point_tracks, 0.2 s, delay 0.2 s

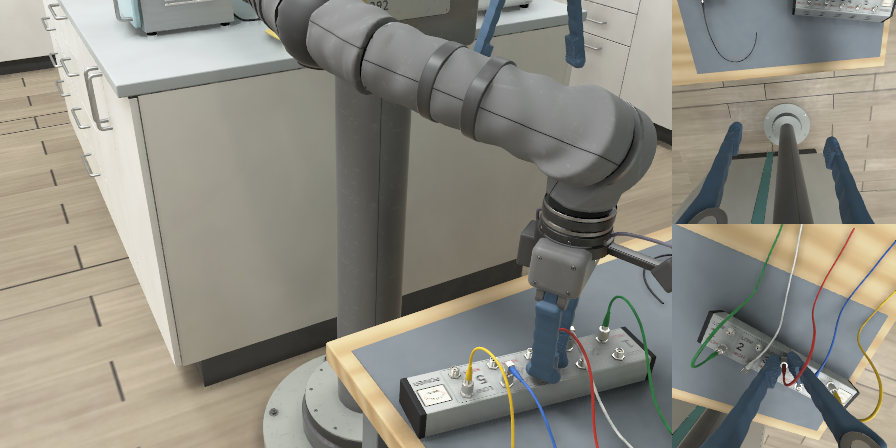R 221 143 710, 1 85 52, -54 44 -72, 10. L 253 -216 901, 1 86 52, -98 11 -17, 124. Camera 546, -1 -86 -52
0: (566.2, 265.4, 0.647)
1: (551.5, 351.6, 0.721)
2: (542.2, 368.6, 0.699)
10: (539.7, -35.4, 0.839)
11: (475.0, 63.9, 0.889)
12: (576.2, 56.2, 0.914)

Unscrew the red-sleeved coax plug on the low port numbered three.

0: (566.1, 265.5, 0.647)
1: (550.0, 348.1, 0.725)
2: (543.4, 372.6, 0.694)
10: (539.8, -35.4, 0.839)
11: (475.0, 64.0, 0.889)
12: (576.2, 56.2, 0.913)
